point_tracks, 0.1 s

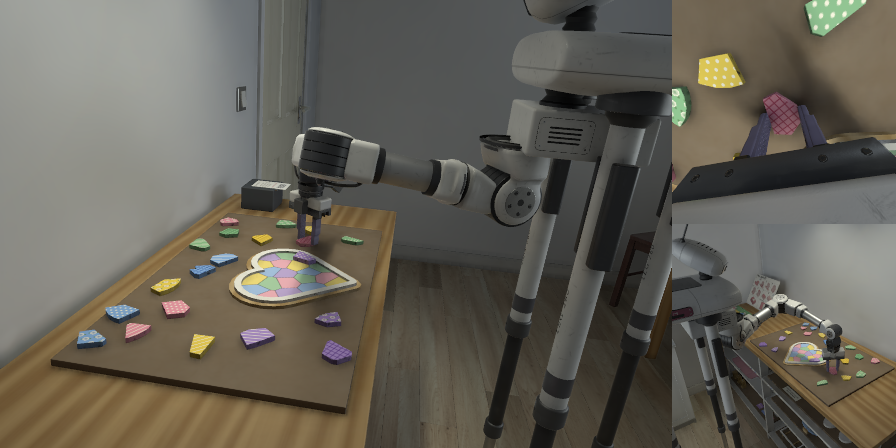R -75 36 1329, -8 94 33, 75 27 -60, 39. Base. Camera 1332, 7 -94 -33
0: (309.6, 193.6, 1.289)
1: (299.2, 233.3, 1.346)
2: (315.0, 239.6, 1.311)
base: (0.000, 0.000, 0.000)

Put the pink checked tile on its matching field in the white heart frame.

0: (309.8, 190.1, 1.285)
1: (300.1, 230.4, 1.341)
2: (314.5, 236.1, 1.309)
